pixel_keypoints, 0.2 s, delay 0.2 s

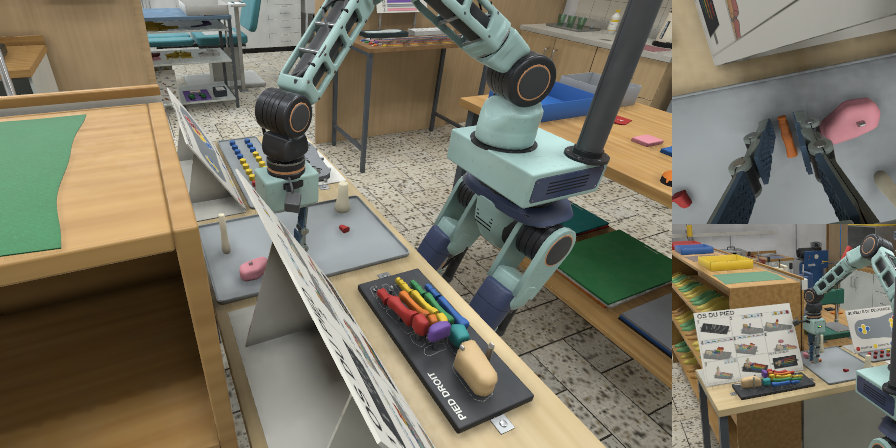R -88 62 807, -3 83 55, -89 24 -40, 25. Base. Camera 1389, 3 -83 -55

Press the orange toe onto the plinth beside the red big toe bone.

R451466500460544496446549504 B500500500
